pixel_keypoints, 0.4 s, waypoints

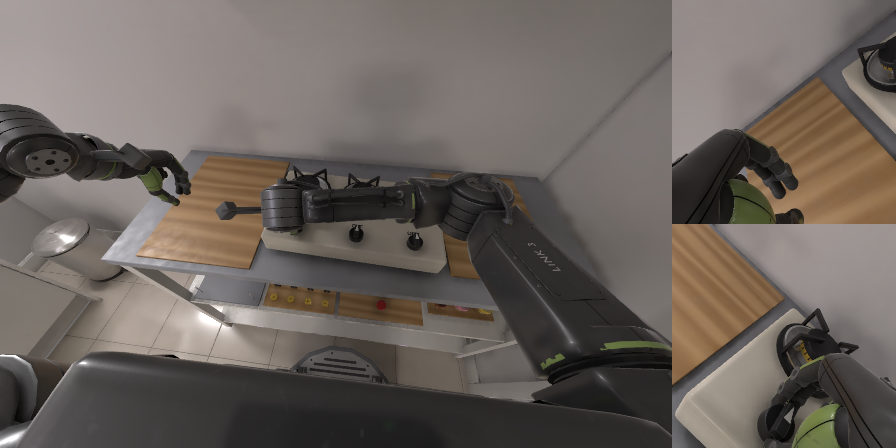R -102 2 562, -2 57 82, -4 -82 57, 26, tips 14 27 124, 24 68 125, 6 68 125, -10 43 56, -22 42 51. L -342 -64 485, 0 59 81, -10 80 -59, 16, tips 15 -31 125, 23 -62 126, 6 -62 125, -10 -40 66, -21 -39 59. Base. Camera 547, 0 -59 -80

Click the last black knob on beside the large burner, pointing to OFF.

R451448490458511488459485496t500495500i500505500m501505500r500500500l500500500 L304383498339463503346448495t500500500i500500500r500500500l500500500 B500500500
